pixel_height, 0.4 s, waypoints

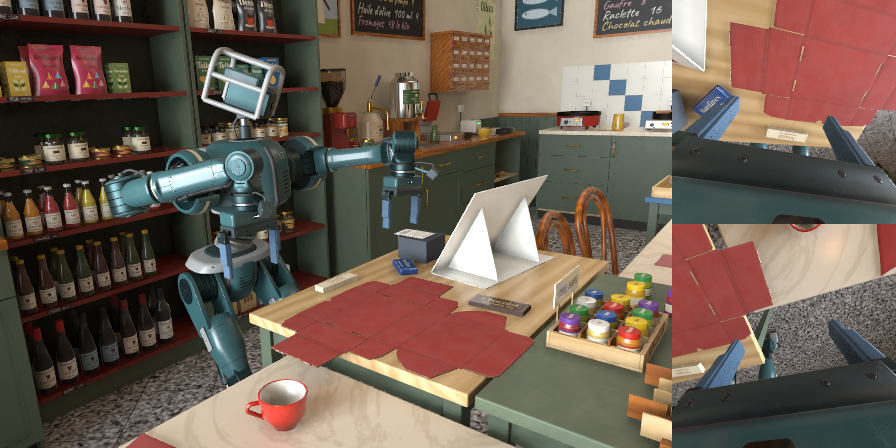R -187 341 1033, 0 100 0, -69 0 -72, 110. L 160 341 1354, -6 100 -7, -69 -10 -72, 110. Base. Camera 544, -1 24 97, 100 4 0

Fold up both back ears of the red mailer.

R251263204500500500500 L400220203500500500500 B548502525
